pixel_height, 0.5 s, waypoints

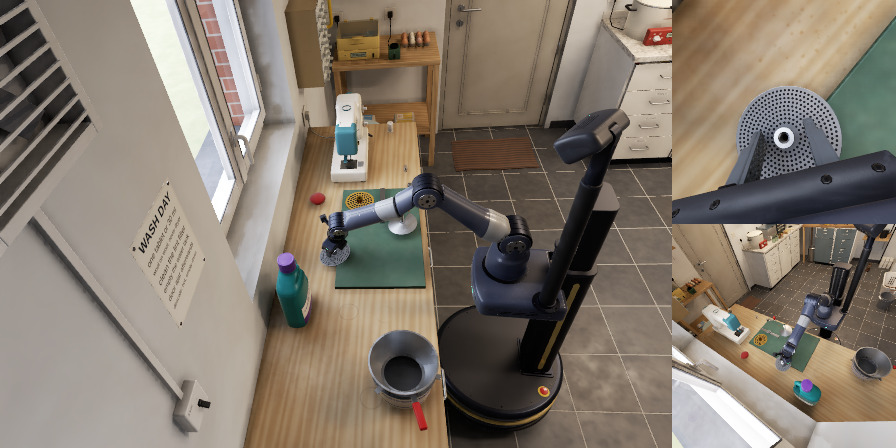R -150 1332 1203, -19 94 29, 61 -12 78, 46. Base. Camera 1371, -7 70 71, 99 10 0

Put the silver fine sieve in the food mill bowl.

R332249039499500501454
